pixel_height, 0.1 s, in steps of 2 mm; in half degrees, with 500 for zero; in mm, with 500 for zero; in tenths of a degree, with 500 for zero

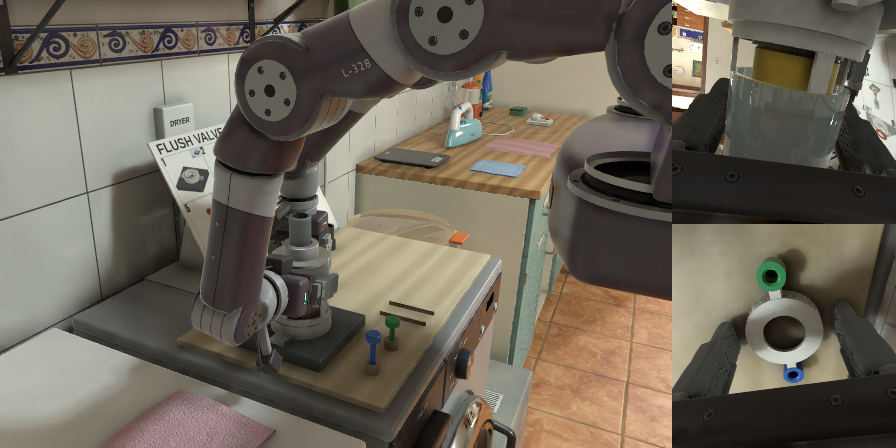R -58 463 970, 1 100 0, -95 1 31, 82. L -44 383 792, 33 25 91, -94 1 34, 85. Base. Camera 1339, 1 35 94, 100 -2 0

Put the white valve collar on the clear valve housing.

R299275438500500500460 L301279477500501501490 B500500500
